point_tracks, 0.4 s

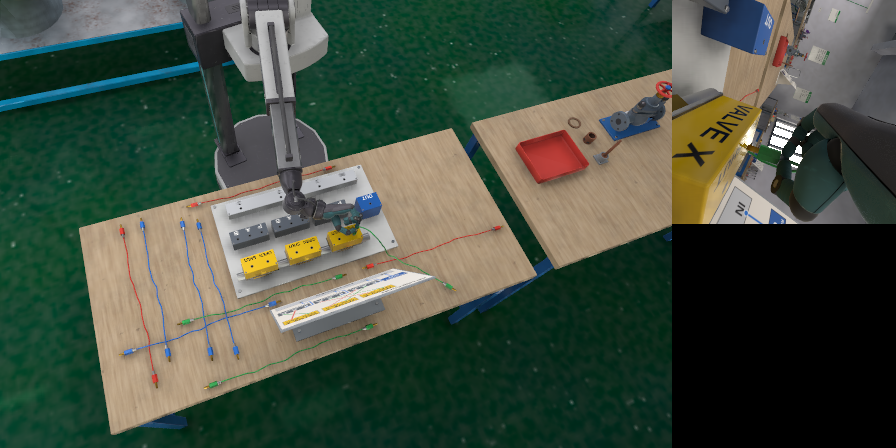R 71 25 1452, 61 79 6, 76 -61 23, 0, tips 16 39 104, 20 57 104, 7 32 72, -8 29 65, -17 31 58. Base. Camera 2276, 9 -43 -90
0: (334.3, 201.6, 1.445)
1: (354.4, 232.4, 1.450)
2: (359.0, 228.7, 1.454)
3: (0.016, 0.039, 0.104)
4: (0.020, 0.057, 0.104)
5: (0.007, 0.032, 0.072)
6: (-0.008, 0.029, 0.065)
7: (-0.017, 0.031, 0.058)
base: (0.000, 0.000, 0.000)

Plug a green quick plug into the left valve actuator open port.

0: (334.1, 202.1, 1.448)
1: (354.1, 232.9, 1.453)
2: (358.7, 229.2, 1.457)
3: (0.019, 0.046, 0.100)
4: (0.020, 0.051, 0.101)
5: (0.007, 0.032, 0.071)
6: (-0.009, 0.029, 0.063)
7: (-0.016, 0.031, 0.059)
